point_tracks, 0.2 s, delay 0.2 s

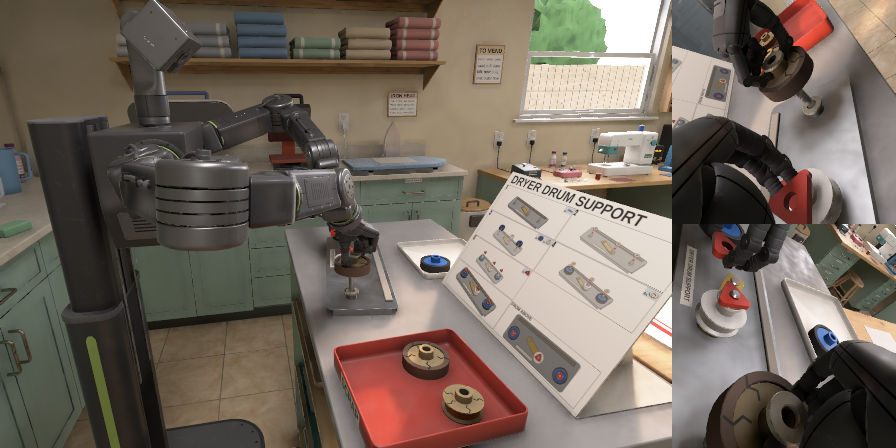R 39 80 813, 1 95 31, 58 -26 77, 10, tips 15 24 90, 15 55 91, 5 37 54, -8 33 49, -18 33 44. L 0 17 973, 0 95 31, -50 -27 82, 29, tips 13 -18 105, 20 -60 105, 5 -60 106, -9 -35 47, -18 -35 43. Base. Camera 434, -1 -95 -31
0: (354.0, 205.8, 0.776)
1: (349.6, 264.2, 0.802)
2: (357.5, 259.3, 0.825)
3: (0.015, 0.024, 0.090)
4: (0.015, 0.055, 0.091)
5: (0.005, 0.037, 0.054)
6: (-0.008, 0.033, 0.049)
7: (-0.018, 0.033, 0.044)
10: (334.7, 182.1, 0.936)
11: (330.0, 226.9, 0.994)
12: (339.9, 232.6, 0.953)
13: (0.013, -0.018, 0.105)
14: (0.020, -0.060, 0.105)
15: (0.005, -0.060, 0.106)
16: (-0.009, -0.035, 0.047)
17: (-0.018, -0.035, 0.043)
base: (0.000, 0.000, 0.000)

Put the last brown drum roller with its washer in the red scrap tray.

0: (370.0, 222.7, 0.668)
1: (364.3, 287.6, 0.701)
2: (372.9, 284.6, 0.712)
3: (0.015, 0.029, 0.088)
4: (0.015, 0.049, 0.089)
5: (0.005, 0.038, 0.052)
6: (-0.008, 0.034, 0.048)
7: (-0.018, 0.034, 0.043)
10: (334.7, 182.1, 0.934)
11: (331.4, 227.8, 0.987)
12: (338.4, 231.9, 0.958)
13: (0.013, -0.027, 0.103)
14: (0.019, -0.054, 0.104)
15: (0.005, -0.056, 0.105)
